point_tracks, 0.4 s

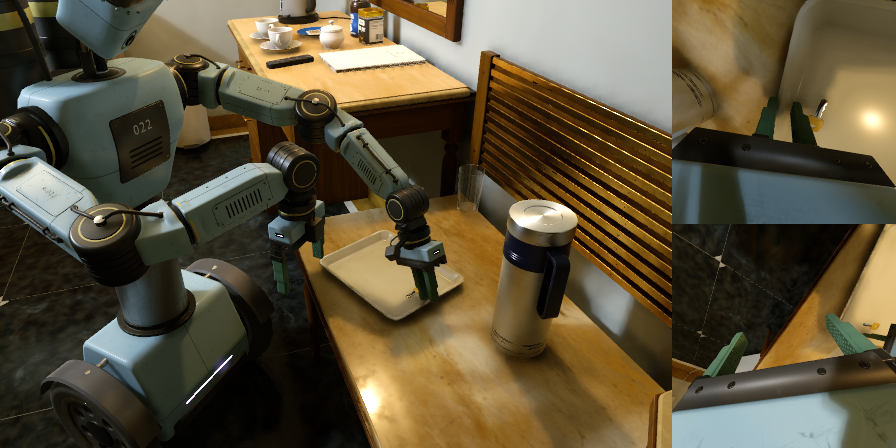R -64 83 976, 3 85 53, 48 -48 74, 110. L 202 154 1148, 25 94 23, -55 -6 83, 21. Camera 770, -3 -85 -53
0: (295.9, 211.9, 0.912)
1: (281.0, 287.5, 0.928)
2: (318.3, 249.6, 1.023)
10: (415.6, 242.5, 1.120)
11: (421.3, 292.3, 1.165)
12: (434.2, 295.4, 1.131)

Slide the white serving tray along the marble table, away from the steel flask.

0: (296.0, 212.0, 0.912)
1: (281.1, 287.6, 0.928)
2: (318.4, 249.7, 1.023)
10: (411.6, 238.9, 1.126)
11: (412.4, 285.7, 1.183)
12: (425.2, 290.8, 1.151)
